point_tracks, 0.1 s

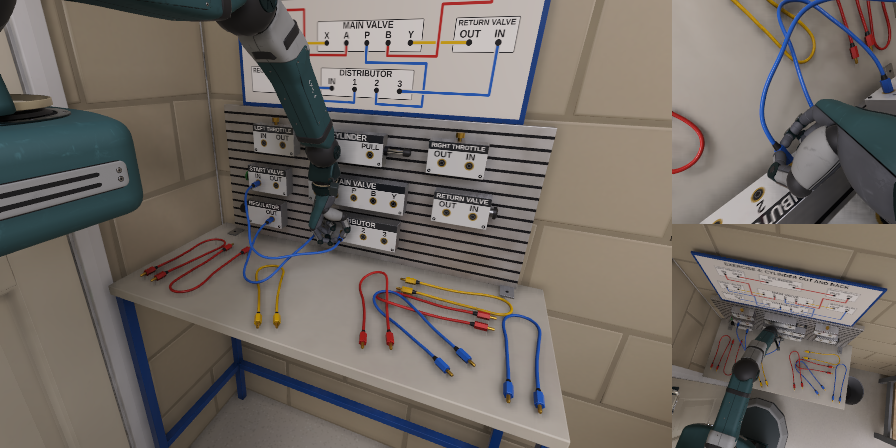R 15 41 918, 64 68 35, -76 50 41, 2, tips 19 34 107, 19 57 108, 7 45 62. Camera 466, 2 -92 -39
0: (309.4, 206.1, 0.876)
1: (344.1, 237.0, 0.914)
2: (337.4, 241.2, 0.923)
3: (0.019, 0.034, 0.107)
4: (0.019, 0.057, 0.108)
5: (0.007, 0.045, 0.062)

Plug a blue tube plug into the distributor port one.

0: (308.4, 203.1, 0.877)
1: (343.0, 233.7, 0.917)
2: (337.0, 237.6, 0.925)
3: (0.019, 0.055, 0.094)
4: (0.022, 0.039, 0.095)
5: (0.007, 0.045, 0.063)
